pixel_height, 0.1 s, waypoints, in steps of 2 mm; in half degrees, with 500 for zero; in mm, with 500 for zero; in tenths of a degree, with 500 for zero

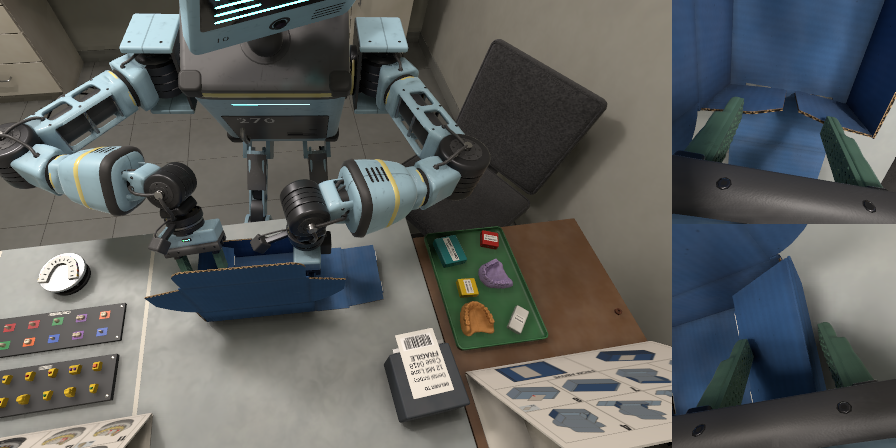R -236 717 318, 20 85 -49, -98 18 -10, 60. L -32 703 342, 0 100 -1, -6 1 100, 70. Base. Camera 1607, 3 84 54, 100 -4 0

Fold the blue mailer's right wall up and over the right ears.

R208281435499500516485 L308267447501500500501 B499499499
